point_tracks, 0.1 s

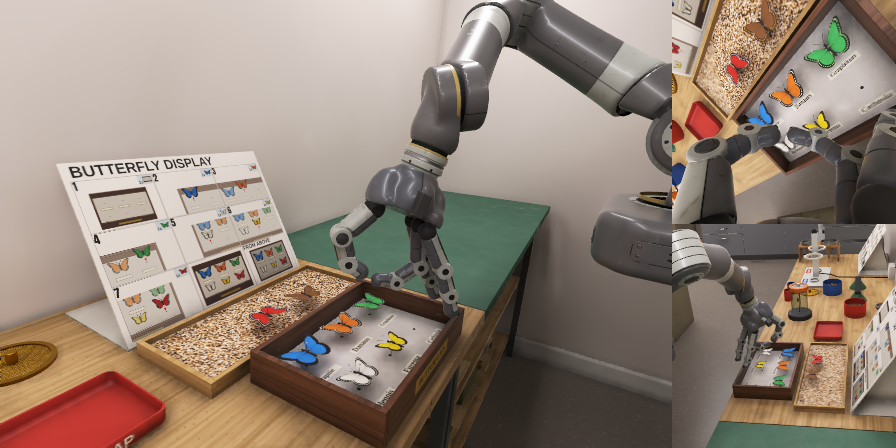R 46 83 586, -39 90 20, 91 35 22, 7, tips 0 -17 157, 30 123 159, 0 14 160, -30 124 157. Base. Camera 1156, 5 -96 -26
0: (401.4, 205.4, 0.563)
1: (358.1, 276.7, 0.583)
2: (374.9, 282.7, 0.589)
3: (0.000, -0.017, 0.157)
4: (0.030, 0.123, 0.159)
5: (0.000, 0.014, 0.160)
6: (-0.030, 0.124, 0.157)
base: (0.000, 0.000, 0.000)

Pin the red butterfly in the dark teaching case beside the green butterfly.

0: (401.0, 203.0, 0.568)
1: (350.6, 269.8, 0.584)
2: (365.3, 276.1, 0.595)
3: (0.000, -0.017, 0.158)
4: (0.030, 0.125, 0.157)
5: (0.000, 0.014, 0.159)
